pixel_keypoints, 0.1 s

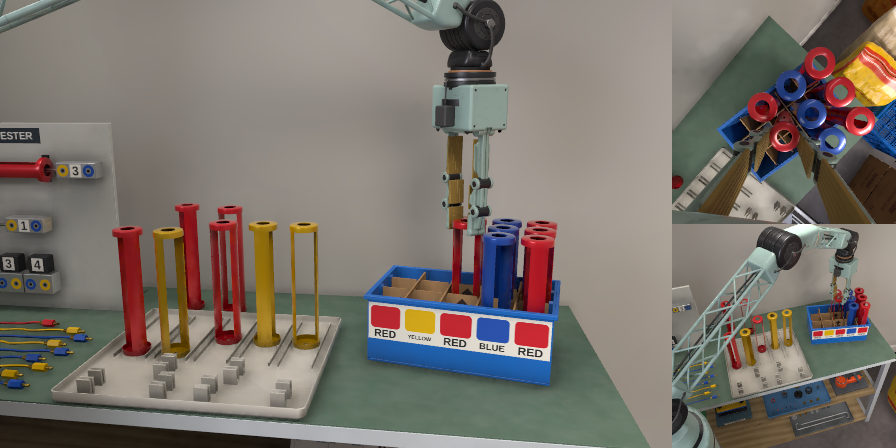R 237 -10 1164, 1 98 22, 42 19 -89, 52. Base. Camera 1311, -1 -98 -22

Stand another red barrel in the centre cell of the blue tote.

R629400502613490508642504495 B500500500
